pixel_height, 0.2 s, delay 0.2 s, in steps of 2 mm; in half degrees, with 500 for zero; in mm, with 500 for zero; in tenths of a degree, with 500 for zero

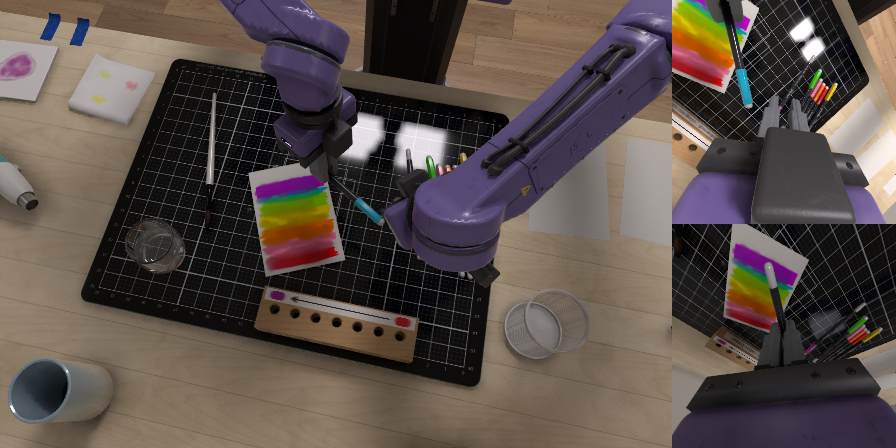R -29 615 307, 5 99 -12, 69 6 72, 8. L 89 614 253, -7 89 46, 87 -17 46, 17. Base. Camera 1499, -2 94 34, 100 2 0

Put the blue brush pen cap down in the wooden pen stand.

R321177449494476528492 L440207420522528493501
